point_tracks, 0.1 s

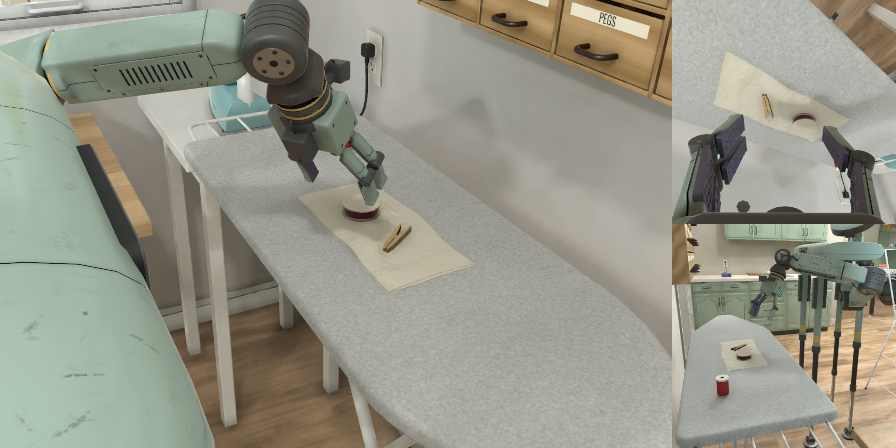R 7 -59 954, 28 53 80, -86 -23 46, 85. Camera 1429, 1 -87 -49
0: (312.3, 117.4, 0.858)
1: (376.3, 186.0, 0.930)
2: (306.5, 169.6, 0.978)

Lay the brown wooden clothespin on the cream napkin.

done
